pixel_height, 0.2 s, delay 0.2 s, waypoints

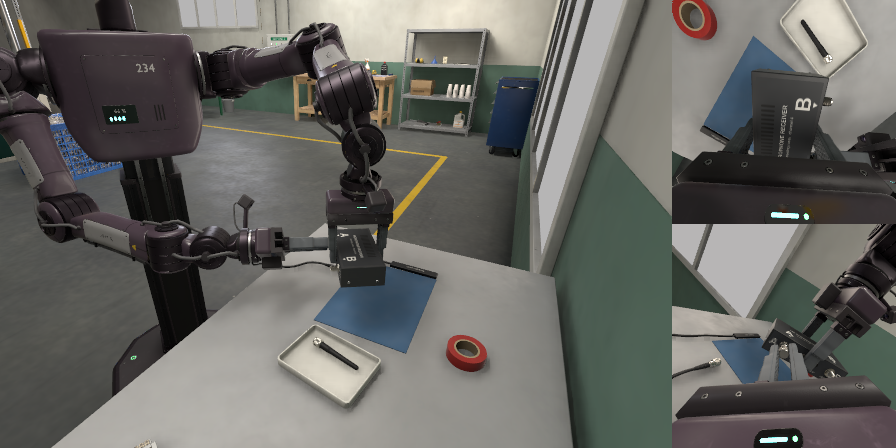R -23 336 594, 99 1 11, 9 -64 -77, 14. L 42 335 554, -1 100 2, -99 -1 -11, 75. Camera 457, 1 44 90, 100 -1 0

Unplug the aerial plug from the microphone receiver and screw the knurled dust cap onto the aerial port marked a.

R321243121499499500506 L355253124500501500490
